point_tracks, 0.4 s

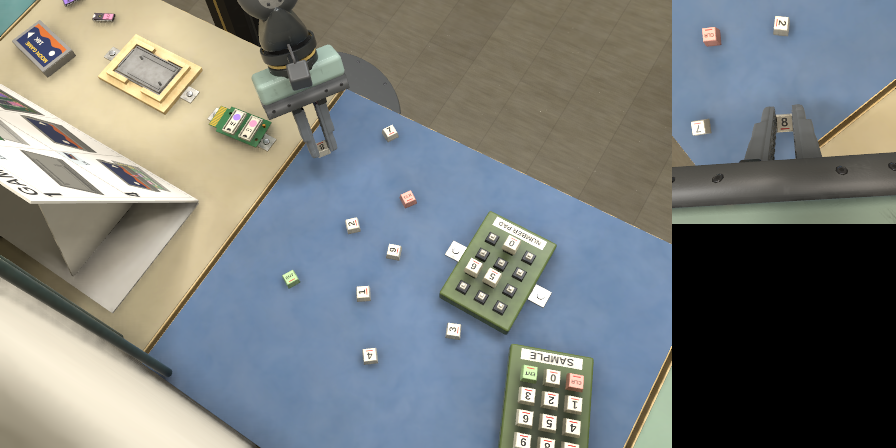R -20 -109 903, 27 75 61, -92 38 -7, 15. Base. Camera 822, -11 -41 -90
0: (293.3, 64.0, 0.830)
1: (332.2, 138.1, 0.904)
2: (308.6, 147.7, 0.902)
base: (0.000, 0.000, 0.000)

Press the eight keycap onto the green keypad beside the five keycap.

0: (354.7, 94.1, 0.767)
1: (373.0, 176.6, 0.843)
2: (357.1, 178.5, 0.845)
